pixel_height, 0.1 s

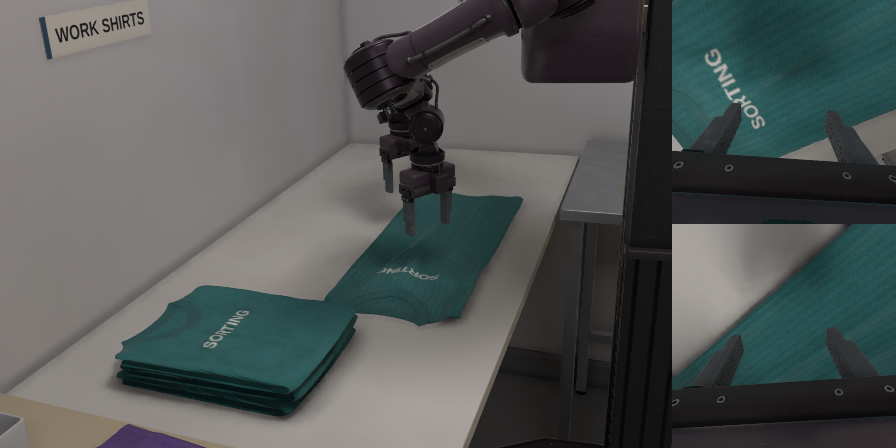R 132 580 1721, 1 100 0, 83 -1 55, 84. L 156 580 1452, 0 100 0, 82 0 58, 84. Base. Camera 687, -2 37 93, 100 6 0

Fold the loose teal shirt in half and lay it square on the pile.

R402187102500486500500 L439221103500487500500
